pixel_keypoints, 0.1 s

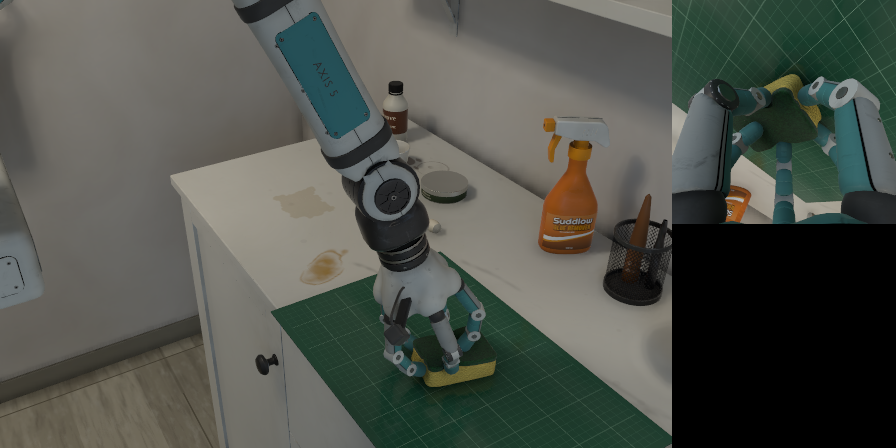R 129 157 909, 32 80 51, -32 -41 85, 52, tips 0 -33 147, 33 -11 147, 20 29 147, -20 28 147, -30 -9 146. Camera 648, -2 -85 -52

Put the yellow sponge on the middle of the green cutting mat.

R575574499610701506591664493t500502499i498501499m498496499r501498499l500500500
